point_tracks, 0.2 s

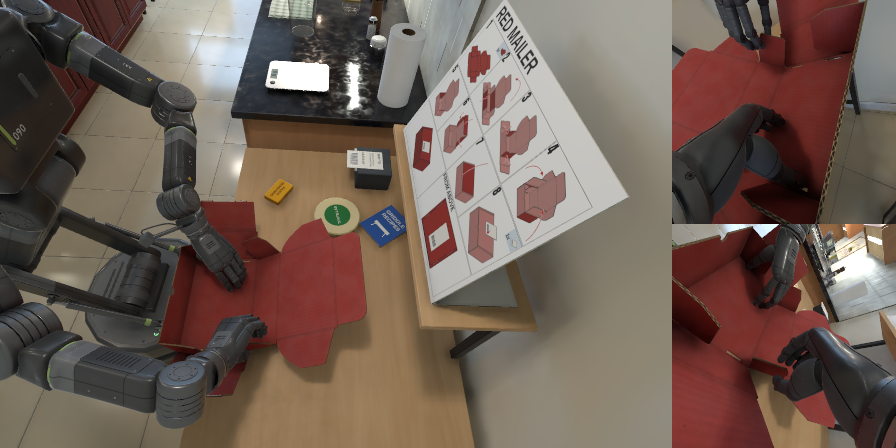R -190 258 728, 27 48 83, 3 -87 49, 22, tips 15 29 123, 21 65 125, 4 68 125, -12 66 122, -28 69 109. L -305 132 893, -6 57 82, -73 -58 35, 94, tips 16 7 124, 21 -98 126, 4 -105 124, -13 -101 122, -28 -100 104. Base. Camera 1647, 7 -56 -82
0: (214.3, 331.6, 0.628)
1: (244.5, 354.1, 0.717)
2: (247.6, 333.4, 0.738)
3: (0.015, 0.029, 0.123)
4: (0.021, 0.065, 0.125)
5: (0.004, 0.068, 0.125)
6: (-0.012, 0.066, 0.122)
7: (-0.028, 0.069, 0.109)
10: (207.7, 250.0, 0.795)
11: (205.8, 259.7, 0.913)
12: (232.3, 287.2, 0.873)
13: (0.016, 0.007, 0.124)
14: (0.021, -0.098, 0.126)
15: (0.004, -0.105, 0.124)
16: (-0.013, -0.101, 0.122)
17: (-0.028, -0.100, 0.104)
base: (0.000, 0.000, 0.000)

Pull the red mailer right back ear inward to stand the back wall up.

0: (217.9, 333.7, 0.638)
1: (247.1, 355.9, 0.728)
2: (250.1, 335.1, 0.749)
3: (0.015, 0.027, 0.124)
4: (0.021, 0.066, 0.125)
5: (0.004, 0.067, 0.125)
6: (-0.012, 0.065, 0.122)
7: (-0.028, 0.067, 0.109)
10: (209.9, 252.5, 0.809)
11: (208.6, 262.2, 0.925)
12: (231.6, 286.3, 0.893)
13: (0.015, -0.004, 0.126)
14: (0.021, -0.096, 0.127)
15: (0.004, -0.101, 0.126)
17: (-0.028, -0.101, 0.104)
